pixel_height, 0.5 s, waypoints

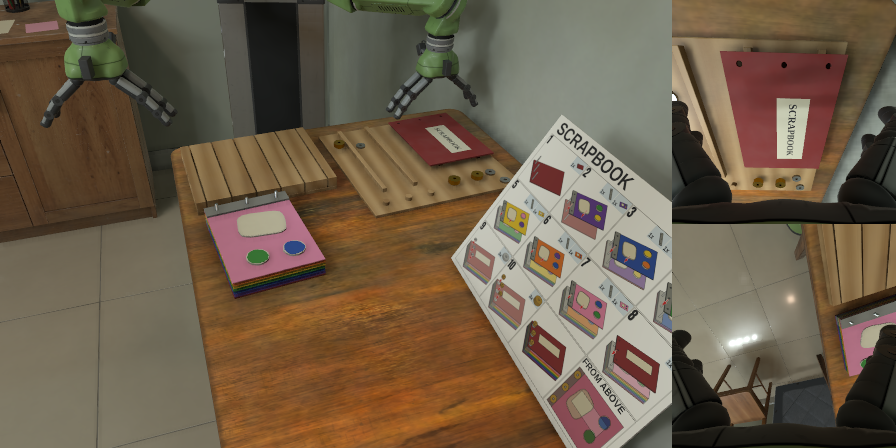R -394 453 913, 0 100 0, 100 0 4, 126, tips 18 -100 127, 18 103 129, -18 101 129, -18 -103 128. L 227 584 1246, 0 100 0, 94 0 34, 126, tips 18 101 127, 18 -103 128, -18 -100 130, -18 99 131. Base. Camera 654, 0 59 81, 100 0 0

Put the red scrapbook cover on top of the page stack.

R111123201501500500500t500499499i500500500m500501500r500500500 L430119045501499500500t500495504i500506504m500505503r500497502 B500500500
